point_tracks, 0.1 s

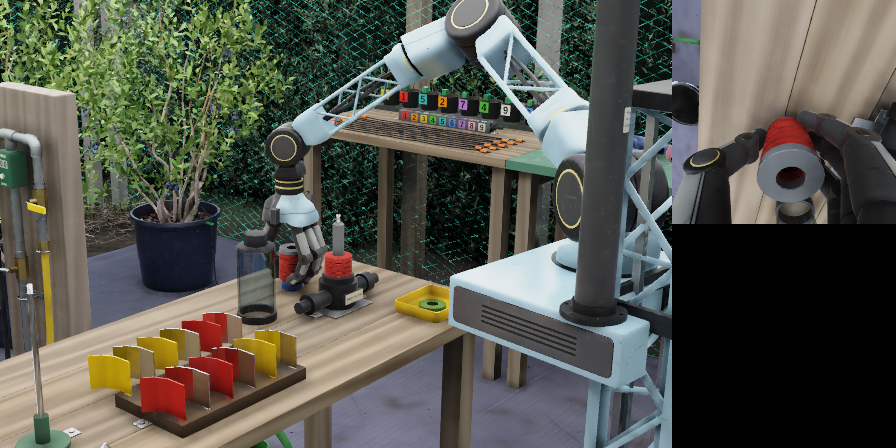R -99 101 2147, 0 96 28, 88 14 -46, 48, tips 0 -33 175, 30 25 177, 0 39 179, -30 22 176. Camera 745, 0 -96 -28
0: (288.5, 216.1, 2.113)
1: (275.5, 267.5, 2.162)
2: (302.7, 272.6, 2.131)
3: (0.000, -0.033, 0.175)
4: (0.030, 0.025, 0.177)
5: (0.000, 0.039, 0.179)
6: (-0.030, 0.022, 0.176)

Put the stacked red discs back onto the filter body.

0: (288.3, 197.5, 2.102)
1: (278.2, 250.2, 2.147)
2: (299.7, 253.8, 2.123)
3: (0.000, -0.016, 0.170)
4: (0.030, 0.019, 0.175)
5: (0.000, 0.019, 0.175)
6: (-0.030, 0.020, 0.175)
